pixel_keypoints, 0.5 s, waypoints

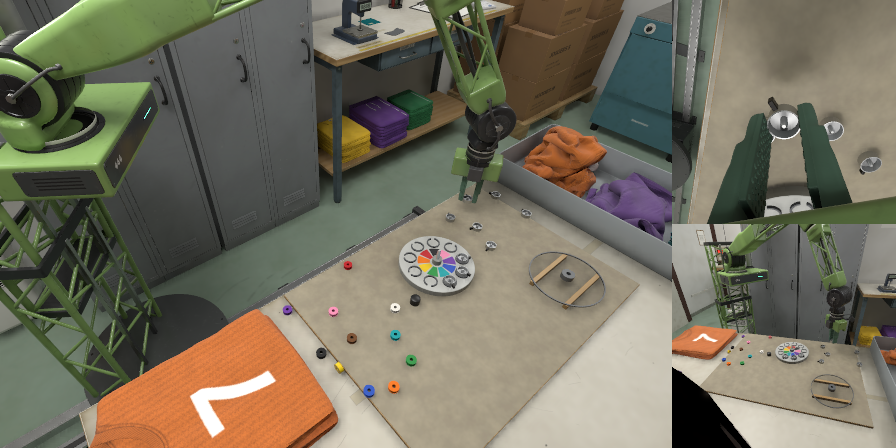R 346 -63 1062, 1 73 68, 94 22 -25, 23. Base. Camera 741, -1 -73 -68

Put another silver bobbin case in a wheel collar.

R630443412614496424626506415 B500500500
